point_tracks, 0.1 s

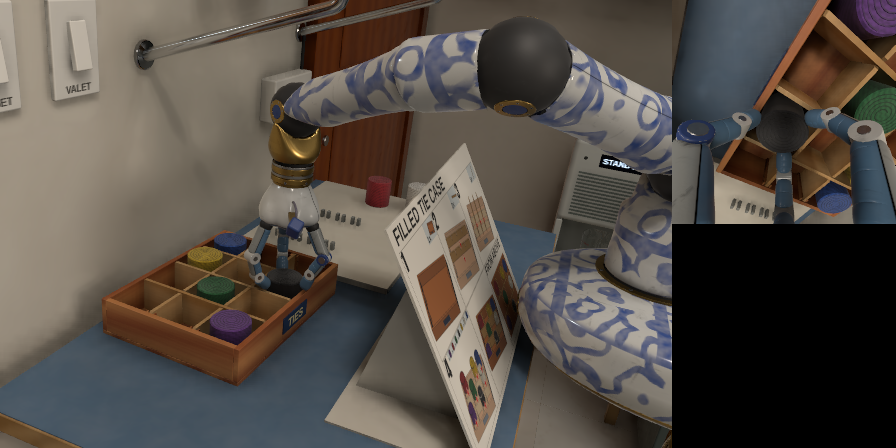R -78 77 953, -10 92 38, -92 -23 30, 51, tips 0 -35 146, 29 16 146, -28 16 145. Base. Camera 1337, 10 -92 -39
0: (289.1, 199.5, 0.908)
1: (304.5, 280.1, 0.942)
2: (262.0, 268.2, 0.964)
3: (0.000, -0.035, 0.146)
4: (0.029, 0.016, 0.146)
5: (-0.028, 0.016, 0.145)
base: (0.000, 0.000, 0.000)

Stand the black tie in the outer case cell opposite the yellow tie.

0: (289.4, 199.1, 0.908)
1: (305.5, 280.0, 0.942)
2: (261.3, 267.5, 0.964)
3: (0.000, -0.037, 0.146)
4: (0.029, 0.017, 0.146)
5: (-0.029, 0.017, 0.145)
